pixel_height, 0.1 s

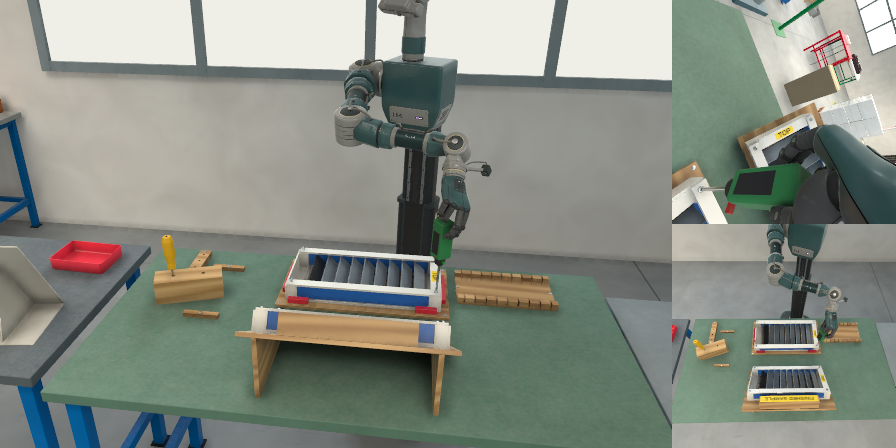R 291 670 1358, -37 93 -9, 23 0 -97, 35, tips 8 21 124, 24 70 125, 7 73 124, -10 42 57, -20 38 54. Base. Camera 926, 0 43 90, 100 0 0

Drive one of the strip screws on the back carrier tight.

R444230253501501500485t512540484i497480494m498479492r499500500l501500500 B500500500
